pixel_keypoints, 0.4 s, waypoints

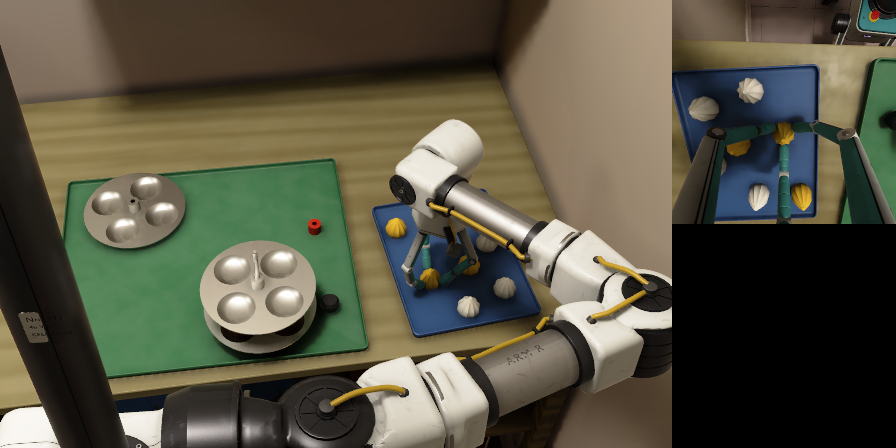R 159 87 1420, -1 65 76, -94 -26 22, 30, tips 0 -21 200, 18 10 199, -19 11 199. Base. Camera 1164, 1 -65 -76

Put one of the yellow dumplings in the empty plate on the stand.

R532494420539573427519564425t500506499i493496498m506496498 B500500500
